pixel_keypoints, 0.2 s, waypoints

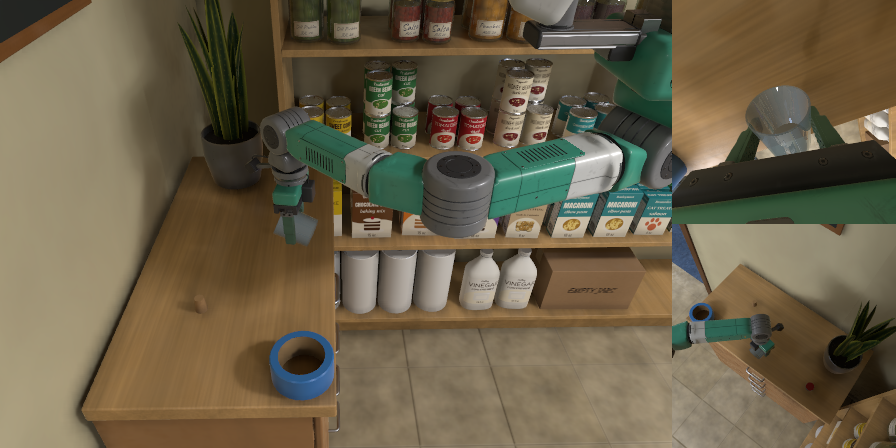R -86 8 1045, 2 80 60, 17 -59 79, 64. Base. Camera 696, -1 -80 -60

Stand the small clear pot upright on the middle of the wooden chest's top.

R456430497432510500441478495 B500500500
